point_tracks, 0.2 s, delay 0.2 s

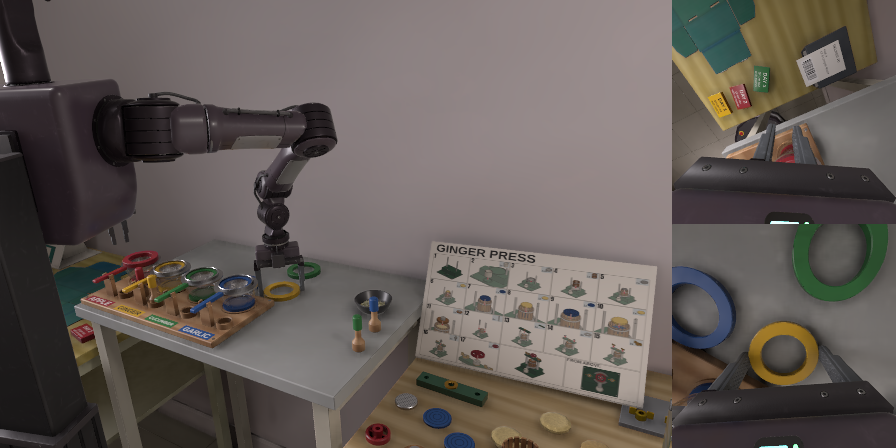R -144 170 1412, 7 94 33, 99 -11 11, 98. L -637 44 1571, 7 94 33, 88 -21 42, 24. Base. Camera 636, -7 -94 -33
0: (275.8, 245.0, 1.372)
1: (258.2, 289.7, 1.406)
2: (302.7, 284.3, 1.418)
10: (110.9, 199.1, 1.532)
11: (127.0, 236.4, 1.581)
12: (111.4, 239.7, 1.562)
base: (0.000, 0.000, 0.000)

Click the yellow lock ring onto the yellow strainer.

0: (275.6, 241.6, 1.369)
1: (260.6, 286.2, 1.404)
2: (299.8, 281.5, 1.415)
10: (110.8, 199.1, 1.532)
11: (126.9, 236.4, 1.581)
12: (111.3, 239.7, 1.562)
